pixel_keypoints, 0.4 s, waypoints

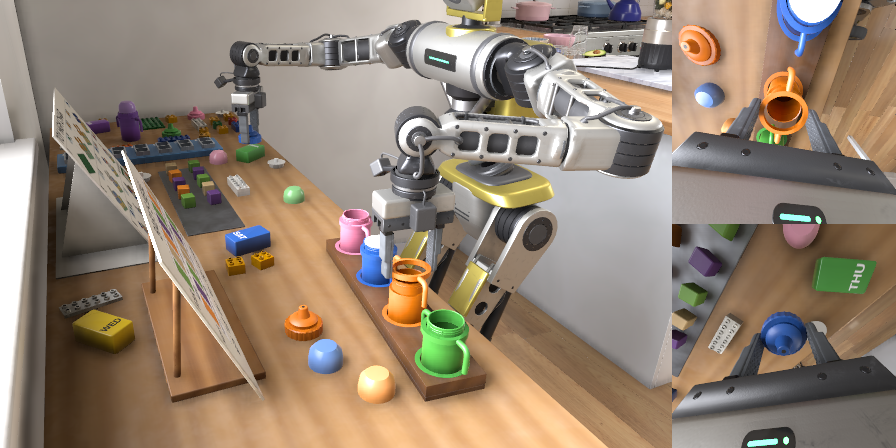R -228 -236 1577, 0 91 41, 24 -40 88, 59. L 112 63 902, 0 91 42, 95 -13 28, 63. Base. Camera 543, 1 -91 -42

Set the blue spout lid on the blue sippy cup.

R411299500409371502418361498 L576455499592556503550568503
